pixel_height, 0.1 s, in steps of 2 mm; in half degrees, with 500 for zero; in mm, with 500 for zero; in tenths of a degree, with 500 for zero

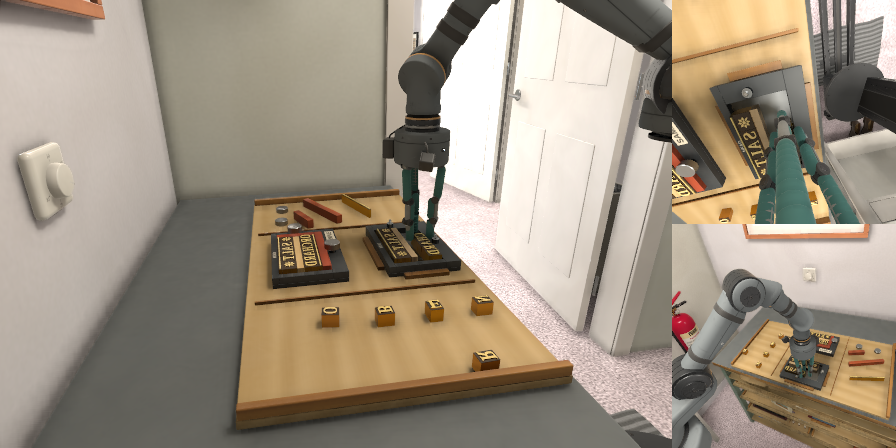R 154 330 788, 0 100 -1, 79 0 62, 31. Base. Camera 1182, -1 37 93, 100 3 0

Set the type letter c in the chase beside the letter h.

R417229426500500500515 B500500500
